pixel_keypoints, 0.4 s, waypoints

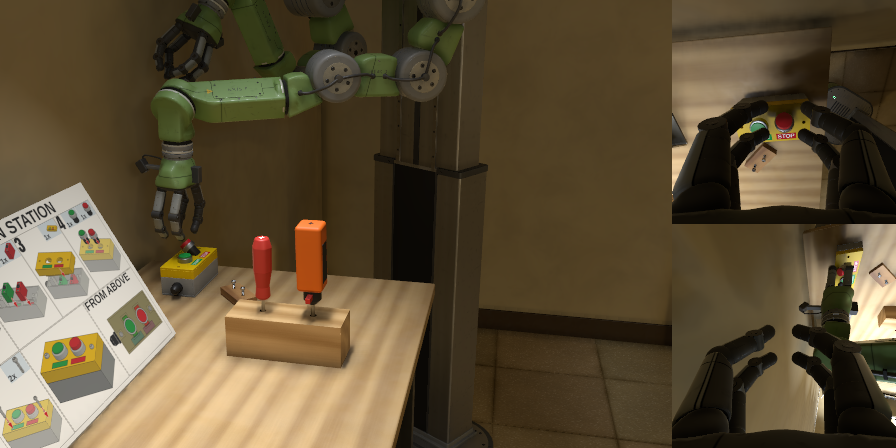R -334 -310 1507, -48 86 -15, 85 41 -34, 18, tips 18 -17 147, 18 17 146, -18 17 147, -18 -17 147. L -313 10 1483, -4 94 33, 33 -29 90, 35, tips 19 26 147, 18 -26 147, -18 -25 146, -18 25 146. Base. Camera 579, 0 -95 -31

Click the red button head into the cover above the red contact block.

R366200500328267501345278499t500500500i500500500m500500500r500500500 L342420499348499502337514497t500500500i500500500m500500500r500500500 B500500500
